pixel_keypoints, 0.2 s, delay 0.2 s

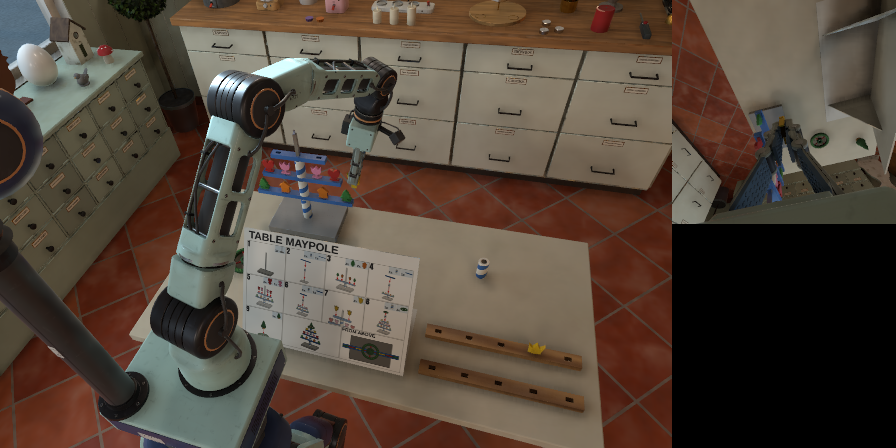R 47 -122 1179, -13 64 76, -28 71 -65, 7. Base. Camera 1065, -8 -69 -72

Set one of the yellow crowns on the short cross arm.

R498327523494380520491388524 B500500500
